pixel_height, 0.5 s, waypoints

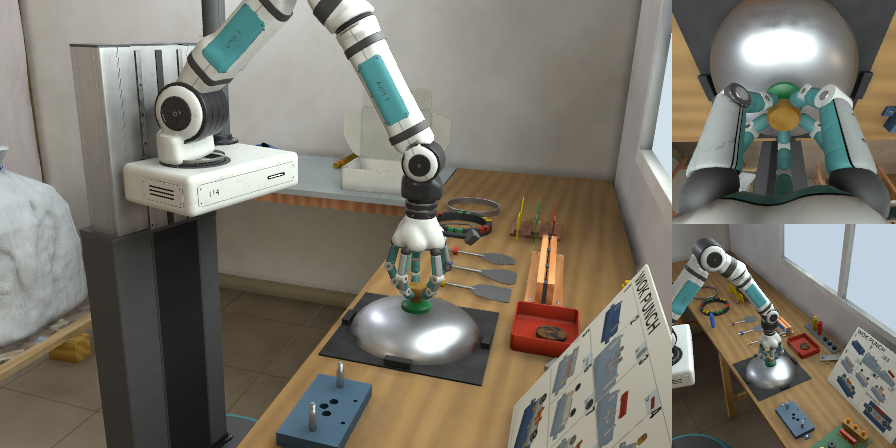R 161 484 1106, 0 100 0, -97 0 -26, 35, tips 0 -26 145, 24 -9 145, 15 20 146, -15 20 145, -24 -8 145. Base. Camera 578, 0 31 95, 100 -1 0

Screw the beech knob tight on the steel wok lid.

R416287093500548500485t500521488i473511482m484475482r516476483l528507483 B500500500
